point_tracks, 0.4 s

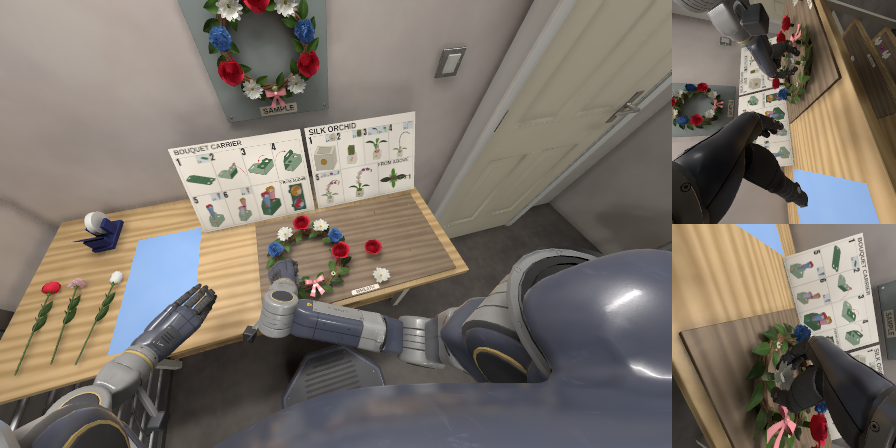R -124 167 664, 33 28 90, -65 -63 43, 24, tips 15 26 124, 23 66 126, 6 65 126, -10 41 62, -21 39 56. L -357 218 547, -40 -4 92, -75 59 -30, 96, tips 15 12 123, 21 -106 124, 4 -106 125, -13 -107 122, -28 -104 102. Base. Head -15 55. Camera 708, 0 -57 -82
0: (268.8, 276.8, 0.556)
1: (297.4, 285.0, 0.654)
2: (288.8, 273.9, 0.673)
3: (0.015, 0.026, 0.124)
4: (0.023, 0.066, 0.126)
5: (0.006, 0.065, 0.126)
6: (-0.010, 0.041, 0.062)
7: (-0.021, 0.039, 0.056)
10: (177.0, 337.1, 0.437)
11: (165.9, 329.6, 0.530)
12: (210.7, 295.8, 0.565)
13: (0.015, 0.012, 0.123)
14: (0.021, -0.106, 0.124)
15: (0.004, -0.106, 0.125)
16: (-0.013, -0.107, 0.122)
17: (-0.028, -0.104, 0.102)
base: (0.000, 0.000, 0.000)
head: (-0.263, 0.960)

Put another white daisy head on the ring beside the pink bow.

0: (269.2, 277.0, 0.559)
1: (297.4, 284.9, 0.657)
2: (289.3, 274.3, 0.676)
3: (0.015, 0.027, 0.125)
4: (0.023, 0.065, 0.125)
5: (0.006, 0.063, 0.125)
10: (177.0, 337.1, 0.438)
11: (165.9, 329.6, 0.530)
12: (210.7, 295.8, 0.565)
